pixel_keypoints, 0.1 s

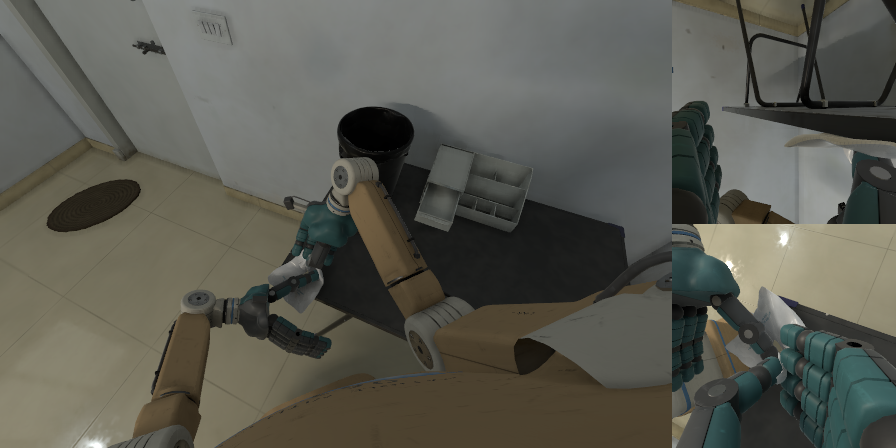R -59 81 759, -36 67 65, 7 -68 73, 0, tips 0 -13 181, 43 6 184, 14 7 184, -14 7 184, -43 6 184. L -57 217 742, 95 8 30, -12 -80 58, 156, tips 0 96 181, 43 -93 184, 14 -93 184, -14 -93 184, -43 -93 184. Camera 1488, 0 -59 -81

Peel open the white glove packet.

R492496496475548496476539496t500529485i500488495m500488495r500488495l500488495 L429629508475587510479682503t500496502i500500500m500500500r500500500l500500500
